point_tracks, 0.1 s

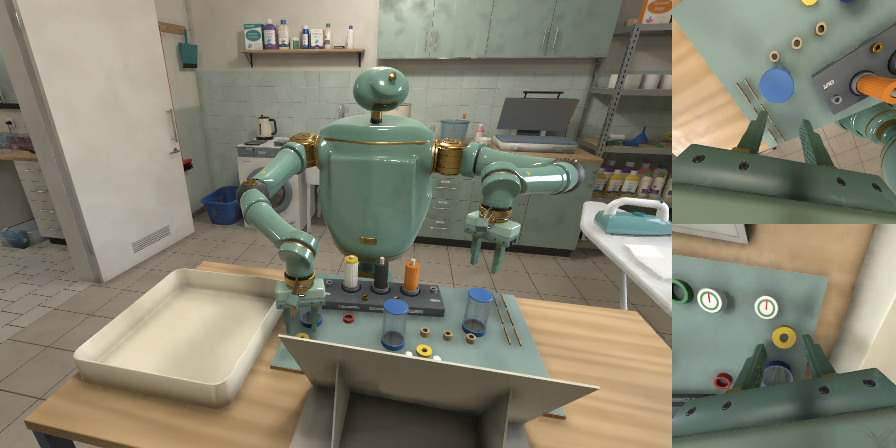R -84 250 845, -1 92 39, -99 4 -14, 50. L 368 98 861, 0 92 39, -60 -31 73, 45. Base. Camera 1479, 0 -92 -40
0: (299.0, 283.6, 0.799)
1: (314.8, 324.7, 0.850)
2: (285.9, 327.1, 0.840)
10: (492.2, 217.8, 0.813)
11: (472.0, 257.6, 0.884)
12: (496.1, 268.0, 0.837)
base: (0.000, 0.000, 0.000)

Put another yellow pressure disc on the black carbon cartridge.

0: (299.3, 290.7, 0.807)
1: (314.9, 330.9, 0.858)
2: (286.3, 333.4, 0.849)
10: (492.2, 217.8, 0.813)
11: (472.1, 257.7, 0.884)
12: (496.1, 268.0, 0.837)
